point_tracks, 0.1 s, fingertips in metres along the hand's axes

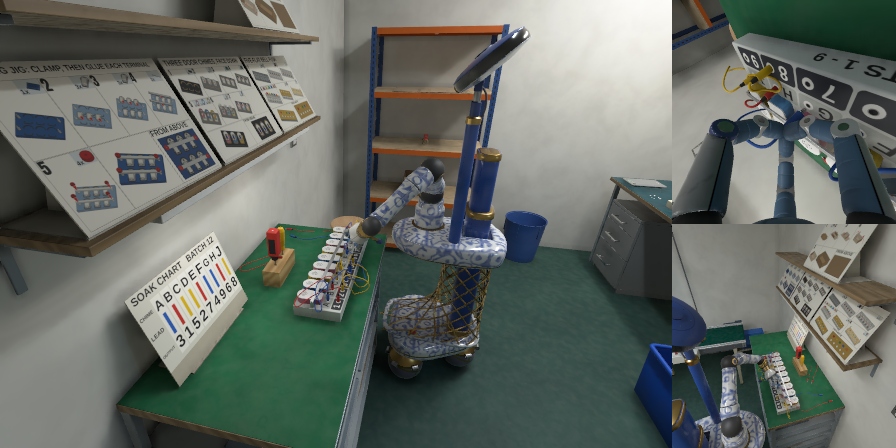R 75 61 1583, -24 20 95, -75 58 -31, 1, tips 0 -8 133, 7 4 130, -7 7 134. Base. Camera 837, 0 -90 -43
0: (359.9, 231.8, 1.469)
1: (353.5, 235.3, 1.586)
2: (350.0, 238.0, 1.580)
3 thumb: (0.000, -0.008, 0.133)
4 index: (0.007, 0.004, 0.130)
5 middle: (-0.007, 0.007, 0.134)
base: (0.000, 0.000, 0.000)

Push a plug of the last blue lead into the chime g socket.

0: (359.9, 231.7, 1.469)
1: (353.4, 235.2, 1.586)
2: (350.1, 237.9, 1.580)
3 thumb: (0.000, -0.001, 0.129)
4 index: (0.004, 0.002, 0.128)
5 middle: (0.001, -0.001, 0.128)
